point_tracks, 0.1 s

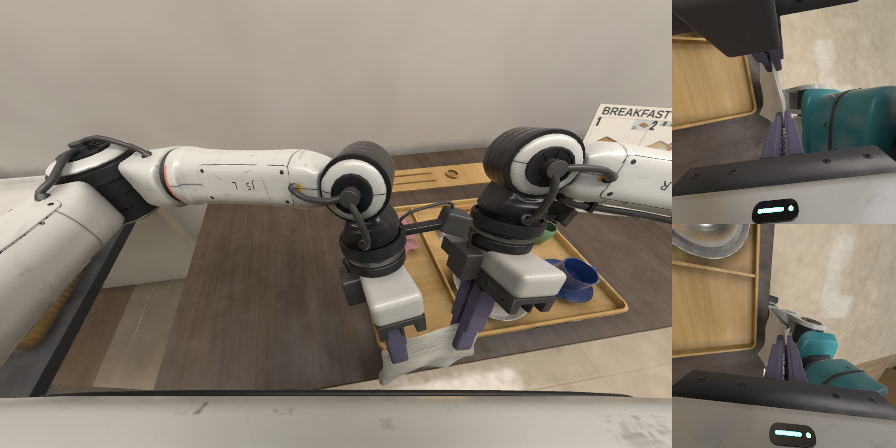R 186 170 336, -2 90 43, 11 43 -90, 4. L 88 181 324, 26 86 45, 11 43 -89, 3. Base. Head 0 52. Camera 1360, 0 -62 -78
0: (483.7, 271.4, 0.284)
1: (454.2, 329.4, 0.346)
2: (463.8, 343.3, 0.325)
10: (382.2, 287.7, 0.270)
11: (398.7, 355.9, 0.313)
12: (392.9, 340.8, 0.334)
base: (0.000, 0.000, 0.000)
head: (0.000, 0.902)

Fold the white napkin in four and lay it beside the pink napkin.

0: (502.0, 277.5, 0.289)
1: (470.9, 334.9, 0.350)
2: (482.5, 350.0, 0.326)
10: (401.7, 294.9, 0.275)
11: (415.5, 361.9, 0.317)
12: (409.6, 348.9, 0.335)
head: (0.003, 0.901)
